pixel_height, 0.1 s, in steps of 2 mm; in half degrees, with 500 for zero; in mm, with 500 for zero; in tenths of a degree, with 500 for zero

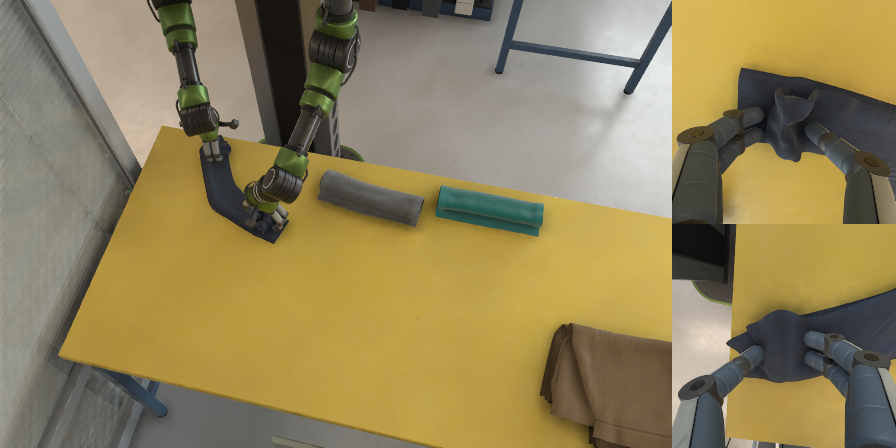R -393 1508 1062, 0 100 -1, 8 -1 -100, 42, tips 0 -30 146, 12 29 147, -12 29 147. L -235 1508 829, -1 100 1, -92 -1 40, 42, tips 0 31 146, 12 -29 146, -12 -29 146. Base. Camera 2328, -3 88 47, 100 3 0

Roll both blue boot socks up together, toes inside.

R219149409501508499501t500499500i500500500m500501500 L263223409500508499501t500500500i500500500m500500500 B500500500
